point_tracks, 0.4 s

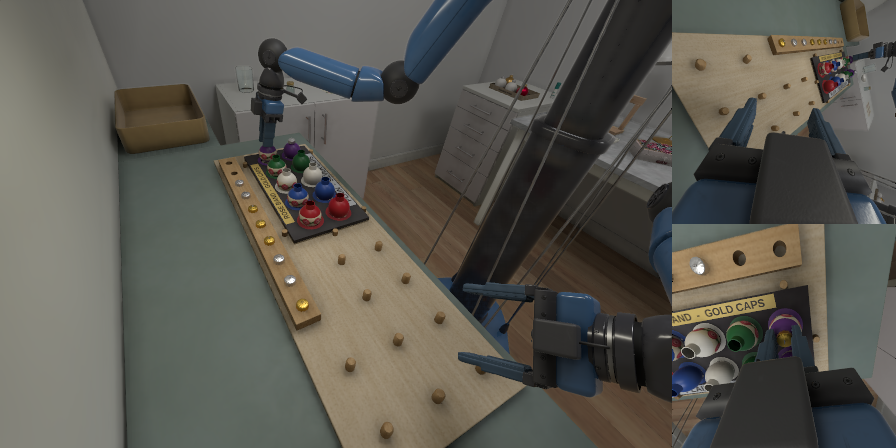R -205 -245 889, -22 78 59, -47 -61 63, 23. L 179 128 394, -67 6 74, 17 -96 23, 75. Base. Camera 511, 7 -75 -66
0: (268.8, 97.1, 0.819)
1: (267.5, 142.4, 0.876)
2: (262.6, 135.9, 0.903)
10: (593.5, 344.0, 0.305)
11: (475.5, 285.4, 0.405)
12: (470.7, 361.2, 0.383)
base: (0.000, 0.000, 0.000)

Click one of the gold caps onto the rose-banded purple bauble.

0: (269.5, 100.1, 0.825)
1: (269.2, 146.4, 0.875)
2: (262.2, 137.1, 0.915)
10: (593.7, 343.9, 0.305)
11: (475.6, 285.3, 0.405)
12: (470.8, 361.1, 0.383)
